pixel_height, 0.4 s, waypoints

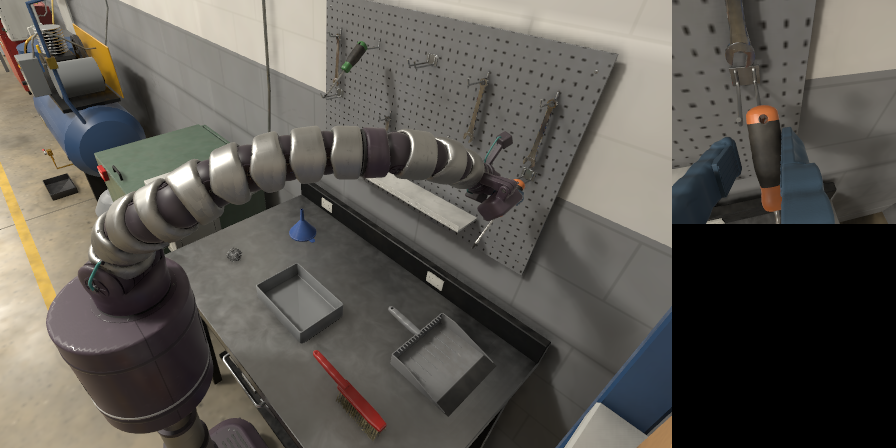R 443 535 798, 75 54 39, 55 -16 -82, 44. Camera 1083, 1 62 79, 100 -2 0

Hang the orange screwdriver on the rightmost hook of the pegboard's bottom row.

R512195559500499500511
